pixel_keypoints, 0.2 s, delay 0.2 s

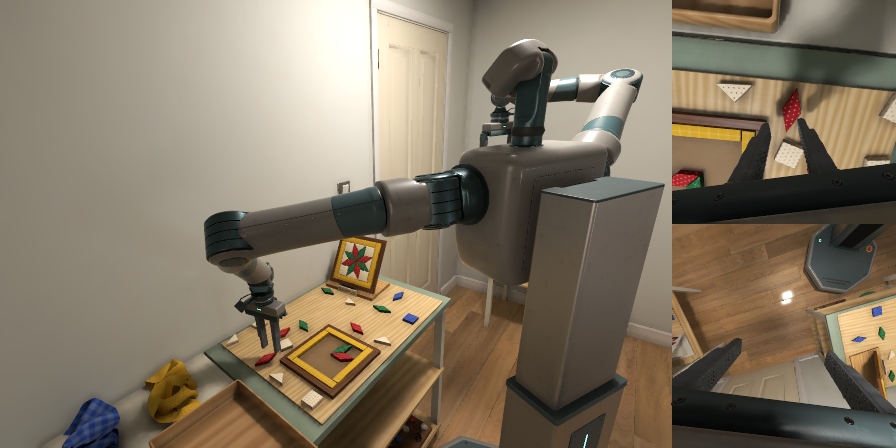R 643 -237 1305, 6 95 32, -92 18 -35, 128. L -213 397 1058, 7 95 31, -88 -9 46, 42. Base. Camera 763, -6 -95 -32

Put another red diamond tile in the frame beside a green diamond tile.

R660365500 L424640505422684504437691505 B500500500
